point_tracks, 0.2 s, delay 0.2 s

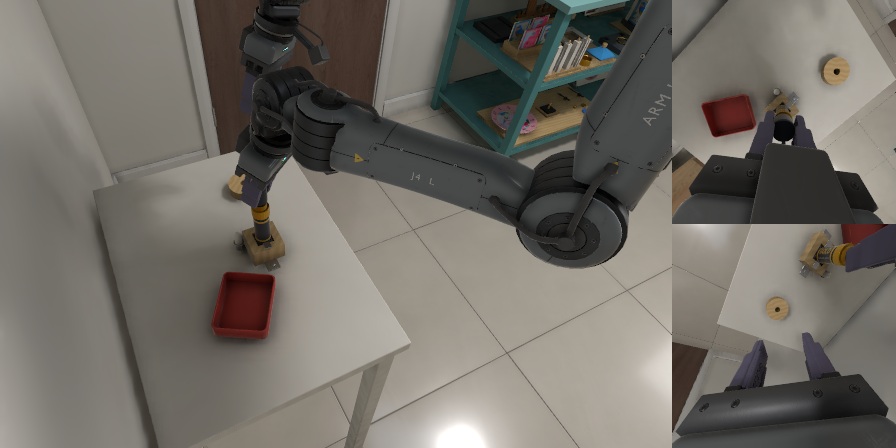R -138 -217 836, -32 69 65, -33 56 -76, 50. L -129 -54 774, -31 51 80, 43 -68 60, 28. Base. Camera 726, 6 -64 -77
0: (272.2, 33.8, 0.758)
1: (264.8, 91.7, 0.862)
2: (246.4, 106.4, 0.809)
10: (270.8, 142.0, 0.678)
11: (263.2, 180.4, 0.789)
12: (247.5, 199.4, 0.760)
base: (0.000, 0.000, 0.000)

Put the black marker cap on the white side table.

0: (272.2, 33.8, 0.758)
1: (264.8, 91.6, 0.863)
2: (246.4, 106.3, 0.809)
10: (275.3, 131.8, 0.650)
11: (261.8, 178.7, 0.752)
12: (255.3, 186.9, 0.740)
